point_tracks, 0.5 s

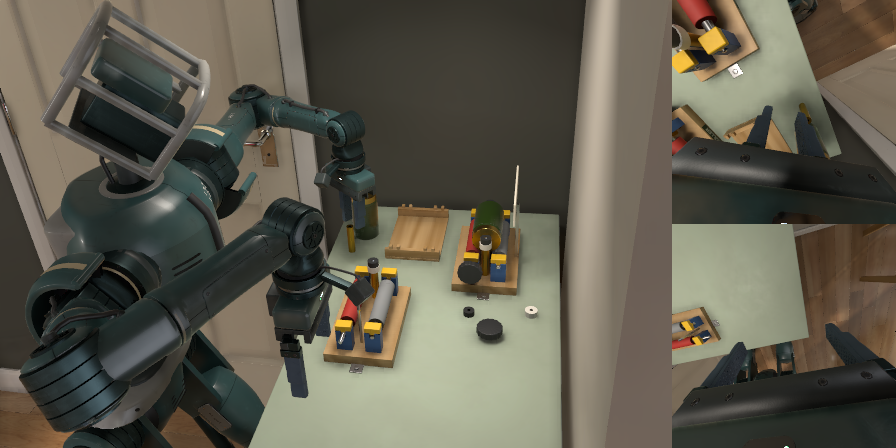R -33 180 1015, 9 85 53, -23 53 -81, 110. L 37 -11 1590, 9 85 53, -60 -38 70, 33. Base. Camera 957, -9 -84 -53
0: (300.6, 284.7, 0.951)
1: (322.6, 325.0, 1.067)
2: (297.4, 390.1, 0.962)
10: (348.2, 167.6, 1.527)
11: (345.0, 213.1, 1.608)
12: (360.4, 222.3, 1.571)
base: (0.000, 0.000, 0.000)

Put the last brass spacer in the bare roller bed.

0: (300.6, 284.5, 0.951)
1: (322.5, 324.9, 1.067)
2: (297.4, 389.9, 0.961)
10: (343.4, 167.8, 1.585)
11: (339.6, 211.9, 1.666)
12: (355.8, 220.1, 1.631)
